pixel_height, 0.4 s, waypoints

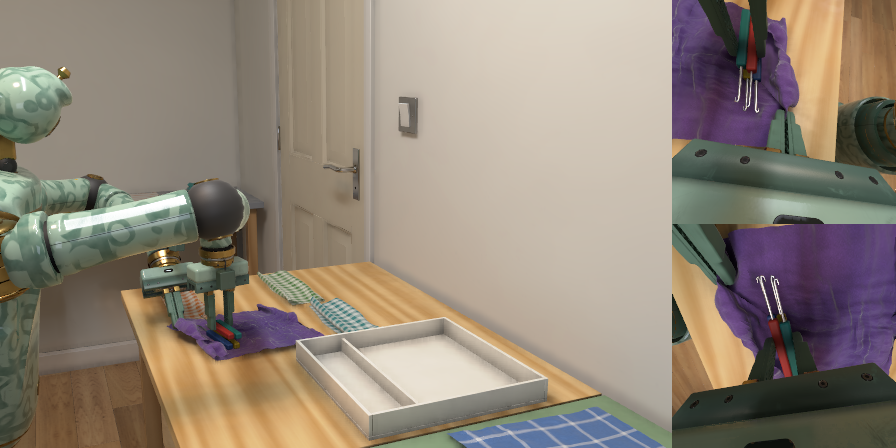R -232 483 1328, 0 100 1, 83 0 56, 25. L -327 502 1381, 30 74 -60, -92 5 -40, 2. Base. Camera 521, 0 21 98, 100 1 0

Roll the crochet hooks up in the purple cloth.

R219322036500500500496 L177321019501500501502 B500500500
